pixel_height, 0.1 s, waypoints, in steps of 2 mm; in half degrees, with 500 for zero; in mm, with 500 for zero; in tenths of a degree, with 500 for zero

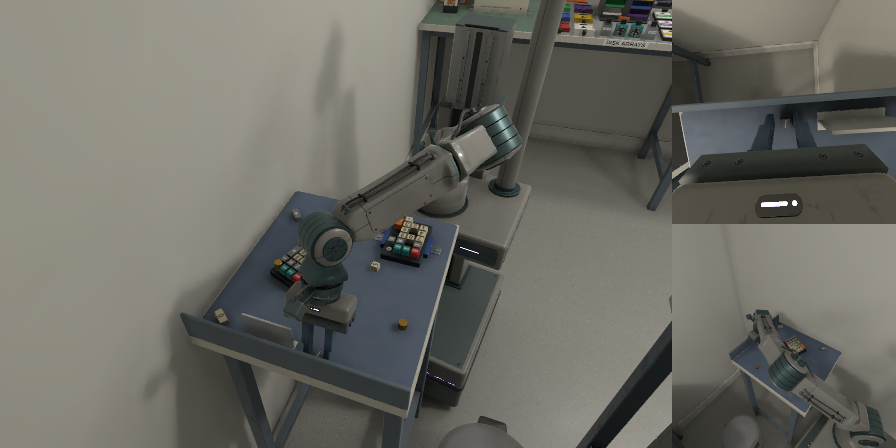R -60 686 439, -10 95 -28, -93 1 36, 27. Base. Camera 1563, -3 66 75, 100 4 0

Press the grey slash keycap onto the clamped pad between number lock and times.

R317351439499498500500 B500500500
